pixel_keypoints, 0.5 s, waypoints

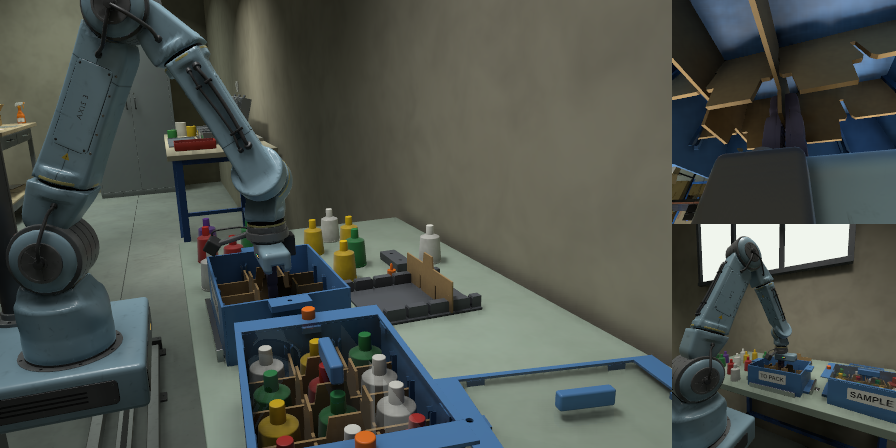R -108 111 957, 5 97 25, 29 23 -93, 2. Base. Camera 401, -4 -97 -25

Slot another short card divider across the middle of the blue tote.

R430494500433591507438601492
